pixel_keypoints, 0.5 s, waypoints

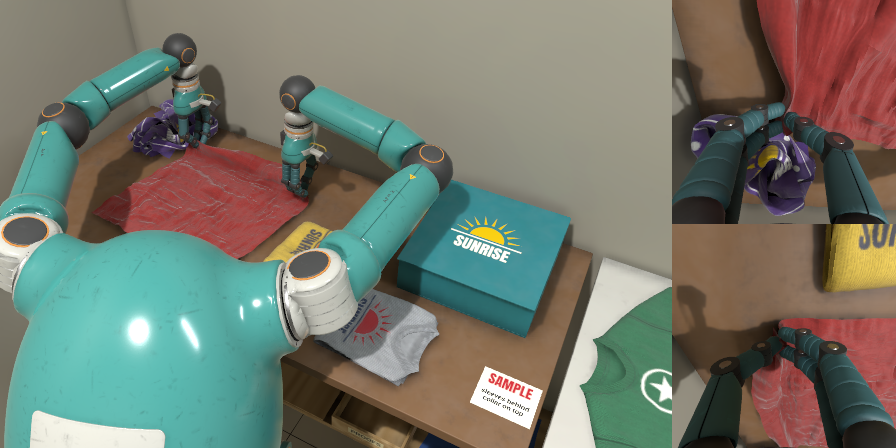R -77 -78 1338, -1 74 67, -58 54 -61, 0, tips 0 -10 145, 12 2 146, -12 1 147. L -337 -203 1474, 0 74 68, -46 60 -65, 0, tips 0 8 146, 12 -7 147, -12 -7 147. Base. Camera 897, 0 -74 -68

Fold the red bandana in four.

R451372470457438472451445472t500512495i500491496m500490495 L340301473346373473353364476t500485492i500511495m500510495
